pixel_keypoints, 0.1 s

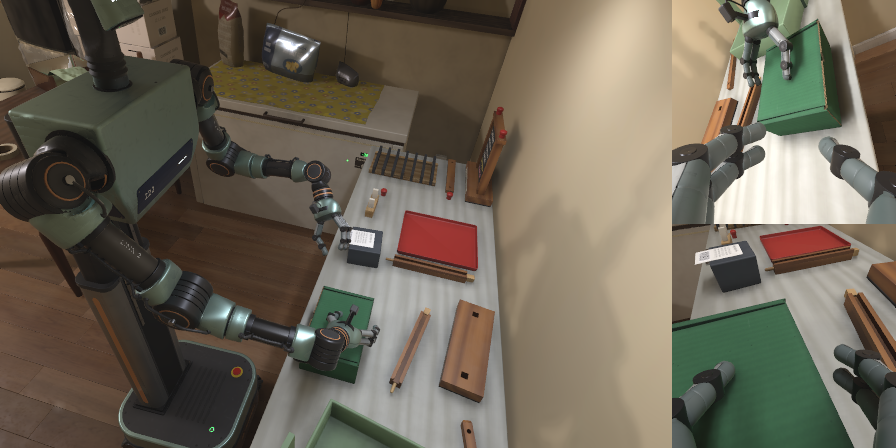R 55 273 1089, 33 0 94, 87 38 -31, 88, tips 0 -53 146, 12 52 147, -12 52 147. L -2 69 1188, 23 96 -16, -82 28 50, 47, tips 0 40 145, 12 -24 146, -12 -24 146. Base. Camera 1831, 8 -76 -65

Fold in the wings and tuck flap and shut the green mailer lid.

R504664503500634504538659501t500498500i500500500m500500500 L487464518493522535508515542t500488500i500501501m500501501 B500500500
